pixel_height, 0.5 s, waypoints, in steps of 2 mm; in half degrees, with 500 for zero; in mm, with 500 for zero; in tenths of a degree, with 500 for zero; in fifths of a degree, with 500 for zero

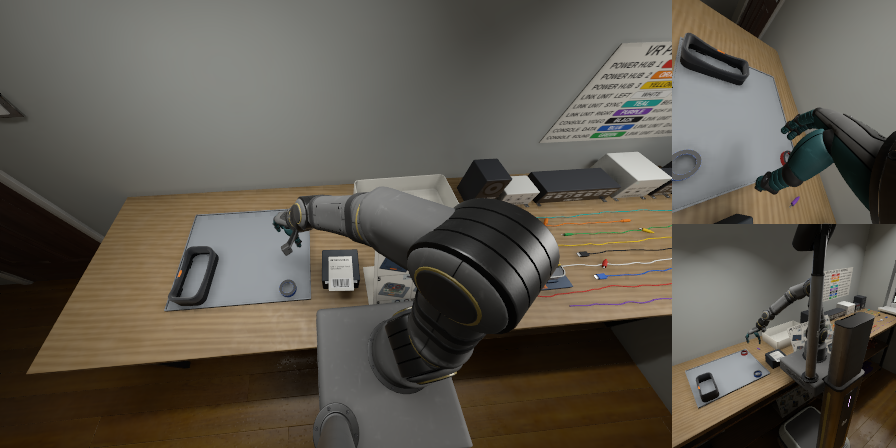R -131 549 345, 0 100 0, -74 0 67, 67, tips 13 0 104, 18 79 106, 4 79 105. Base. Head -5 55. Camera 1542, 0 82 57, 100 0 0

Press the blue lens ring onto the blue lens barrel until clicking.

R279262482500501500499t500501500i500499500m500499501 B500501500
